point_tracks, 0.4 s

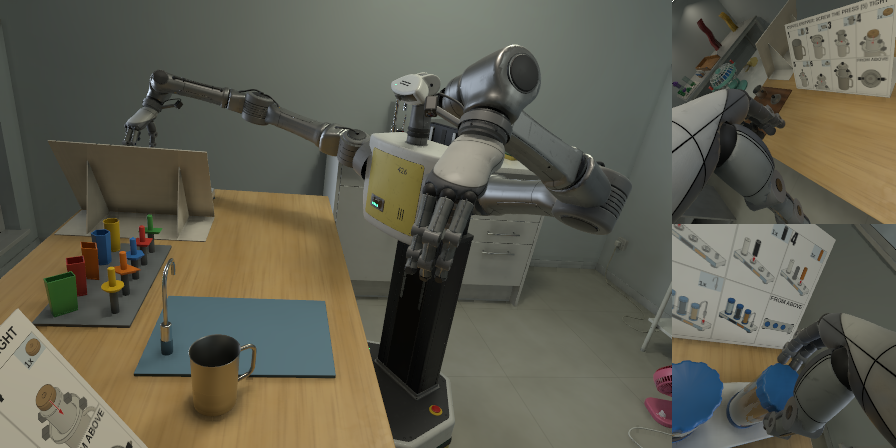R -668 -253 1536, -10 92 39, -45 31 -84, 59, tips 12 13 134, 25 89 135, 7 88 135, -11 44 71. L 127 31 571, -10 92 39, 48 -29 83, 104, tips 9 10 133, 25 -112 135, 6 -113 135, -11 -113 131. Base. Camera 601, 10 -92 -39
0: (139.9, 115.2, 1.489)
1: (151.4, 148.3, 1.569)
2: (132.8, 152.1, 1.503)
3: (0.012, 0.013, 0.134)
4: (0.025, 0.089, 0.135)
5: (0.007, 0.088, 0.135)
6: (-0.011, 0.044, 0.071)
10: (452.7, 156.2, 0.525)
11: (446.7, 232.1, 0.622)
12: (417.7, 264.7, 0.520)
13: (0.009, 0.010, 0.133)
14: (0.025, -0.112, 0.135)
15: (0.006, -0.113, 0.135)
16: (-0.011, -0.113, 0.131)
base: (0.000, 0.000, 0.000)

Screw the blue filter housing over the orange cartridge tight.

0: (139.9, 115.1, 1.489)
1: (150.6, 148.5, 1.564)
2: (134.0, 151.7, 1.508)
3: (0.014, 0.020, 0.134)
4: (0.026, 0.082, 0.135)
5: (0.007, 0.087, 0.135)
10: (452.9, 156.0, 0.525)
11: (446.9, 231.9, 0.622)
12: (417.9, 264.5, 0.520)
